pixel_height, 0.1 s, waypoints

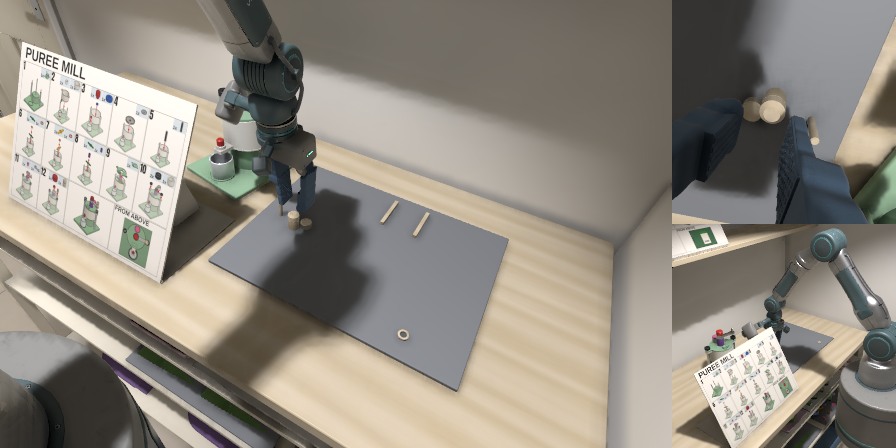R -61 466 575, 8 99 10, -84 1 55, 30. Base. Camera 546, 4 68 73, 100 -6 0

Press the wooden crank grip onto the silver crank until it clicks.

R287200068500500500500 B500499500
